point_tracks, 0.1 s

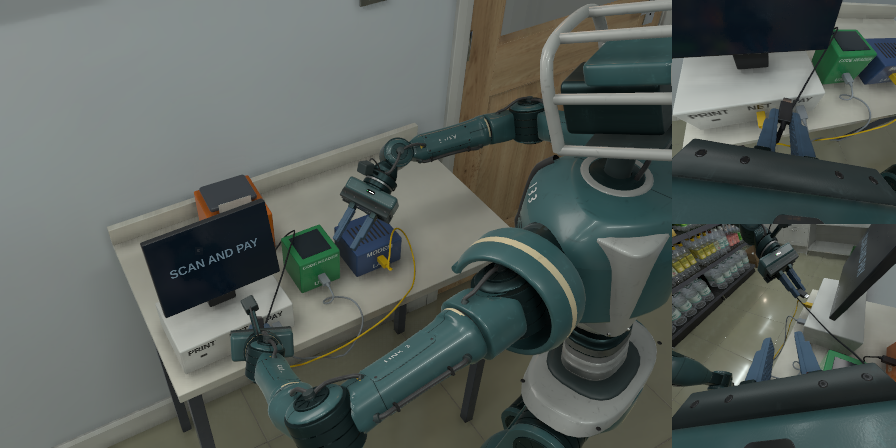R 22 33 1412, -50 85 -16, -85 -45 27, 30. L -149 208 1356, -15 -10 98, 99 -5 15, 17. Base. Camera 1182, -2 -73 -68
0: (374.4, 189.2, 1.431)
1: (356.2, 244.6, 1.405)
2: (335.2, 233.6, 1.419)
10: (261.6, 346.2, 1.238)
11: (268.2, 328.6, 1.359)
12: (249.2, 330.1, 1.354)
base: (0.000, 0.000, 0.000)

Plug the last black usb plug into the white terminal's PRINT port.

0: (374.3, 189.2, 1.431)
1: (356.1, 244.7, 1.405)
2: (335.1, 233.6, 1.419)
10: (249.5, 366.1, 1.231)
11: (246.0, 347.2, 1.348)
12: (235.8, 349.5, 1.344)
